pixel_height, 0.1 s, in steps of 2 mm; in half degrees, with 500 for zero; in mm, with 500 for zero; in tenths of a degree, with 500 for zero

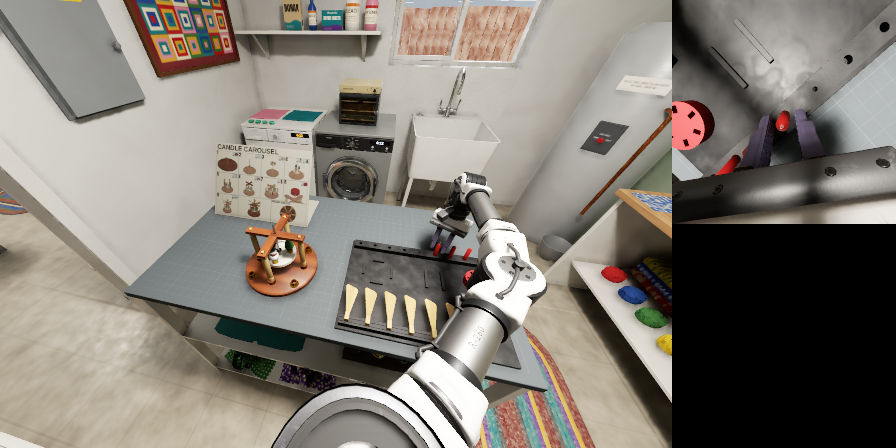R 348 561 520, -20 96 -21, -74 0 67, 27. Base. Camera 1441, 0 66 75, 100 0 0

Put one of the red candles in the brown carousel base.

R438246440500500500473
